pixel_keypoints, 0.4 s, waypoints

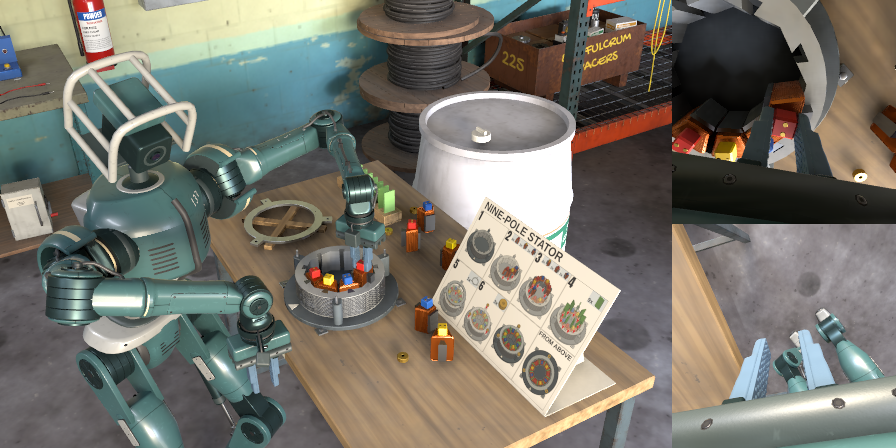R -138 306 1407, 6 85 53, -90 27 -34, 30. L 63 97 1758, 6 84 54, 83 25 -49, 22. Base. Camera 1130, -5 -85 -53

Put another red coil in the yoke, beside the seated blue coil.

R421663499440727500416740500 L523500503528564506522560500 B500500500
